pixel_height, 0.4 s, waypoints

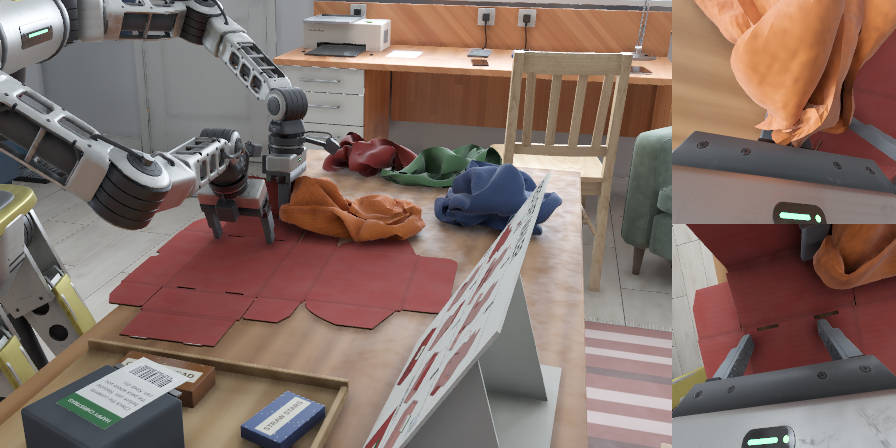R -165 516 1311, 11 89 44, 97 0 -24, 89. L -92 509 1400, -2 100 -7, -23 -7 -97, 12. Base. Camera 534, 0 35 93, 100 -1 0

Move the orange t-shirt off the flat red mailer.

R243240004499500501501 L282212023500500500499 B500500500
